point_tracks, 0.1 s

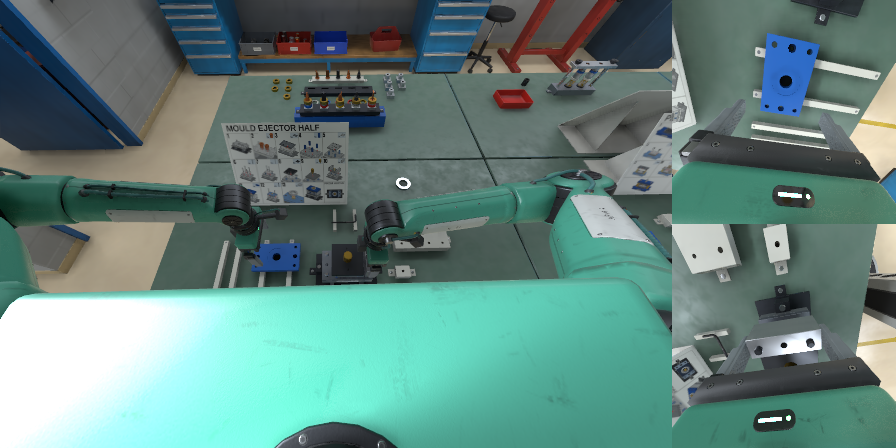R 100 95 651, 0 48 88, 2 88 -48, 96. L -222 60 669, 0 48 88, 2 88 -48, 110. Base. Head -2 61. Camera 750, 0 -48 -88
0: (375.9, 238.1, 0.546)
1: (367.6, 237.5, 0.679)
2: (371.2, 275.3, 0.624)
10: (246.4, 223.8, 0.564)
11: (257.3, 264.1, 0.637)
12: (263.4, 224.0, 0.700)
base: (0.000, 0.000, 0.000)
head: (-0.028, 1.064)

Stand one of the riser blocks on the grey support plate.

0: (375.7, 239.0, 0.548)
1: (367.5, 239.6, 0.679)
2: (370.9, 274.1, 0.628)
10: (246.4, 223.8, 0.563)
11: (257.2, 264.1, 0.637)
12: (263.3, 224.0, 0.700)
